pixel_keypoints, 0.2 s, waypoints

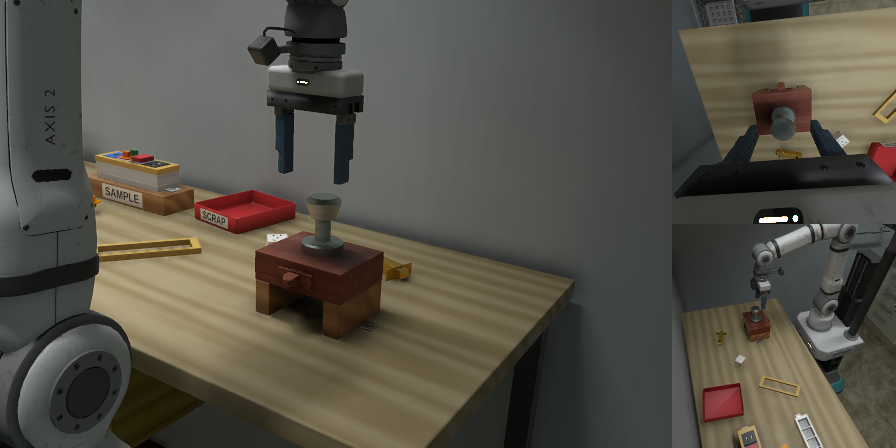R -29 -70 825, -3 95 31, -83 -20 52, 74. Camera 393, 4 -95 -31

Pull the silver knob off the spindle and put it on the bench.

R488291524516443524456425522
